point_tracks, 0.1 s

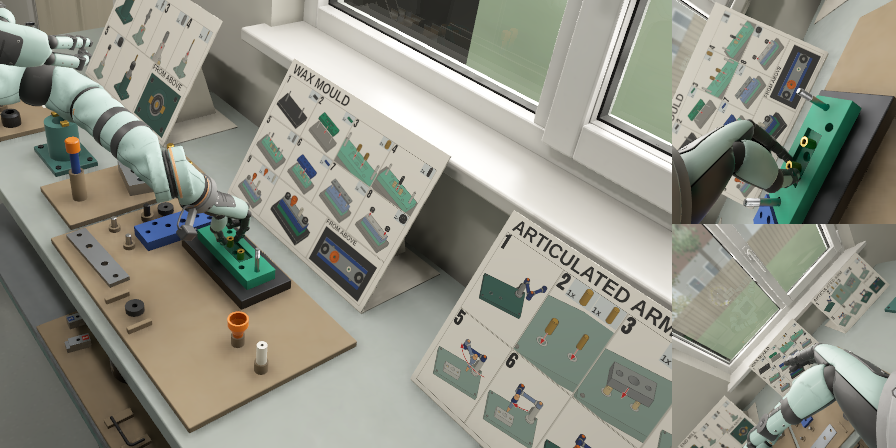R -332 -222 807, -10 -44 89, 88 38 29, 81, tips 13 -10 103, 18 89 104, 3 90 105. L -182 25 1236, -14 65 75, -89 24 -37, 3, tips 12 -28 104, 13 -50 106, 5 -37 58. Camera 827, 9 -80 -59
0: (7.4, 50.6, 0.700)
1: (-5.1, 5.1, 0.792)
2: (83.9, 46.4, 0.821)
3: (0.013, -0.010, 0.103)
4: (0.018, 0.089, 0.104)
5: (0.003, 0.090, 0.105)
10: (231.8, 189.9, 1.147)
11: (223.4, 239.0, 1.232)
12: (236.1, 235.6, 1.241)
13: (0.012, -0.028, 0.104)
14: (0.013, -0.050, 0.106)
15: (0.005, -0.037, 0.058)

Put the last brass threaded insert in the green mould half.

0: (7.6, 50.8, 0.700)
1: (-5.0, 5.2, 0.792)
2: (84.1, 46.4, 0.821)
10: (231.8, 188.7, 1.146)
11: (222.6, 238.2, 1.231)
12: (236.8, 234.4, 1.240)
13: (0.012, -0.025, 0.104)
14: (0.013, -0.052, 0.106)
